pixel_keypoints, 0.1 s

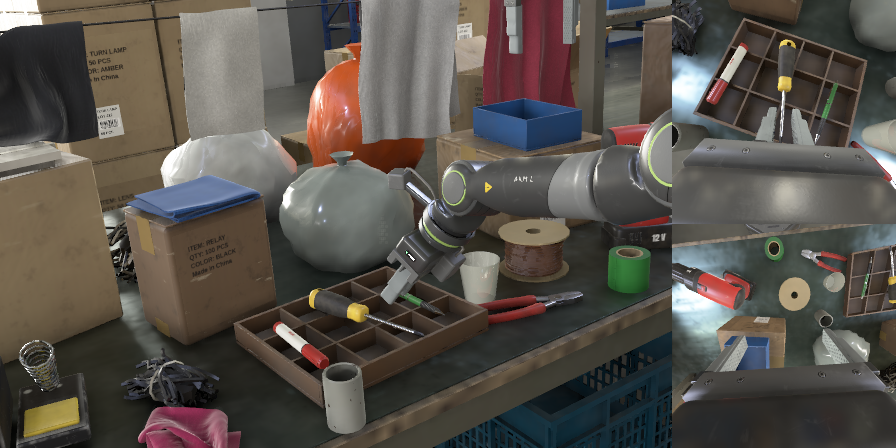R 339 -299 1193, 9 94 33, -85 25 -46, 110. L 86 92 1022, -40 65 64, 63 -31 71, 22. Camera 1294, -9 -94 -33

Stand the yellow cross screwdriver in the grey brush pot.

R705125500733218500675234500 L601515501
